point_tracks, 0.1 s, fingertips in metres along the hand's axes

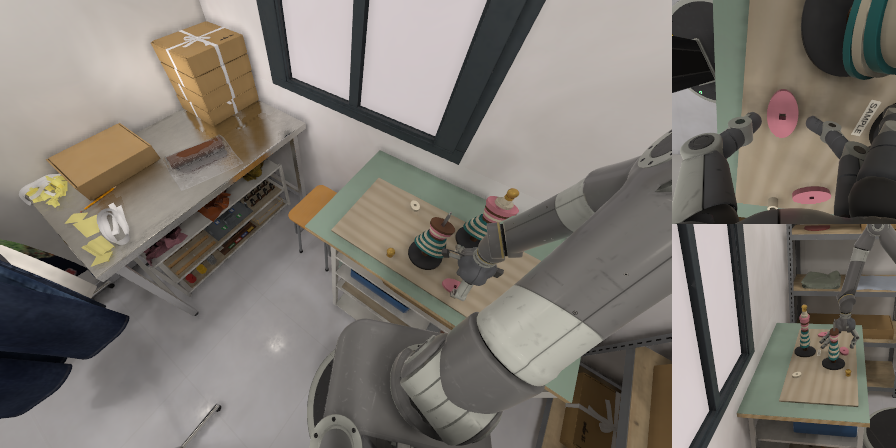R 407 193 852, 0 56 83, 46 -74 50, 61, tips 0 -43 176, 30 125 157, 0 41 178, -30 125 156. Base. Camera 869, 0 -56 -83
0: (473.7, 265.9, 0.752)
1: (454.6, 291.6, 0.832)
2: (460.0, 270.8, 0.872)
3 thumb: (0.000, -0.043, 0.176)
4 index: (0.030, 0.125, 0.157)
5 middle: (0.000, 0.041, 0.178)
6 ring: (-0.030, 0.125, 0.156)
base: (0.000, 0.000, 0.000)

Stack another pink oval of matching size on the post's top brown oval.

0: (471.2, 268.7, 0.768)
1: (452.9, 292.9, 0.849)
2: (457.9, 273.6, 0.887)
3 thumb: (0.000, -0.039, 0.176)
5 middle: (0.000, 0.037, 0.178)
